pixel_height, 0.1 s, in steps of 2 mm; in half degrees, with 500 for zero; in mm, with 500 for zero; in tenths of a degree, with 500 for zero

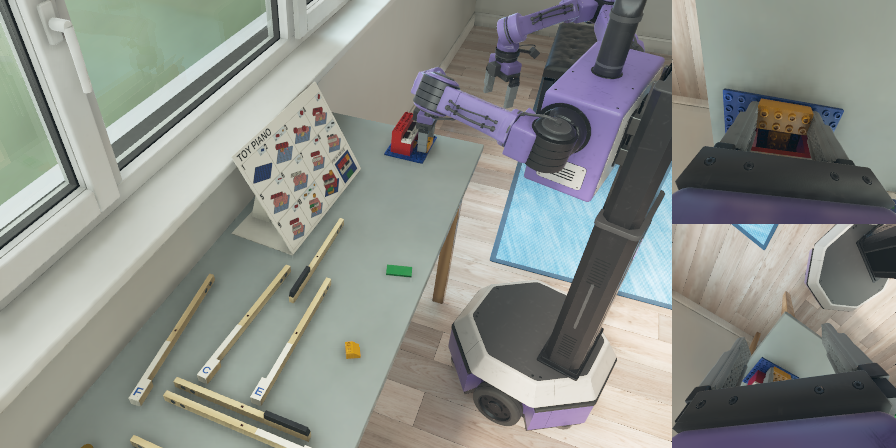R 490 860 1563, 0 100 0, 40 1 -92, 94. L 277 1004 1529, 0 100 0, -40 0 -91, 62. Base. Camera 1763, -1 66 75, 100 1 0

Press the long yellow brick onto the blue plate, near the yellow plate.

R496095450500500500500 L424147368500500500490 B500500500
